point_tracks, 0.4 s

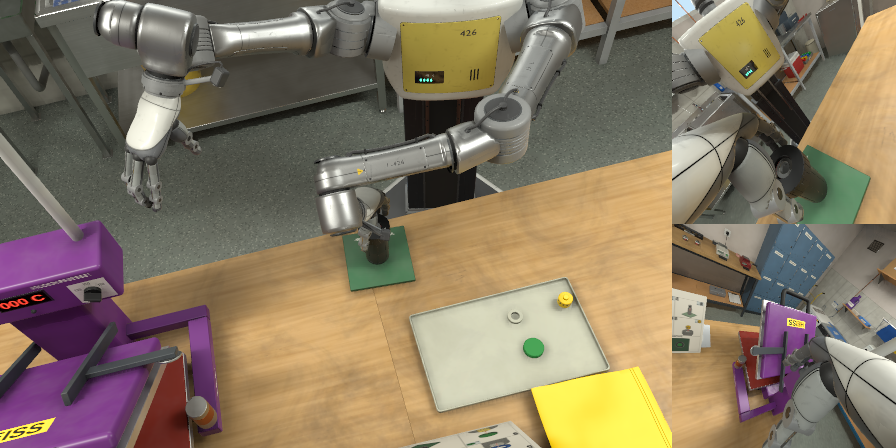R -265 -80 1073, 12 54 83, -54 74 -41, 104, tips 9 -10 133, 25 112 135, 7 113 135, -11 113 131. L 82 9 1407, 12 54 83, -35 81 -48, 82, tips 11 -2 134, 26 -100 136, 6 -100 136, -11 -44 71. Camera 1321, -12 -54 -83
0: (149.2, 125.9, 0.973)
1: (198.2, 148.6, 1.098)
2: (150.6, 201.6, 1.048)
3: (0.009, -0.010, 0.133)
4: (0.025, 0.112, 0.135)
5: (0.007, 0.113, 0.135)
6: (-0.011, 0.113, 0.131)
10: (368.9, 194.9, 1.307)
11: (365.4, 246.4, 1.383)
12: (380.4, 208.2, 1.431)
13: (0.011, -0.002, 0.134)
14: (0.026, -0.100, 0.136)
15: (0.006, -0.100, 0.136)
16: (-0.011, -0.044, 0.071)

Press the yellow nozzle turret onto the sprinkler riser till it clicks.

0: (149.3, 126.0, 0.973)
1: (198.3, 148.6, 1.098)
2: (150.7, 201.7, 1.048)
10: (367.5, 183.7, 1.276)
11: (364.0, 237.0, 1.351)
12: (379.3, 198.4, 1.400)
15: (0.006, -0.101, 0.136)
16: (-0.011, -0.043, 0.071)
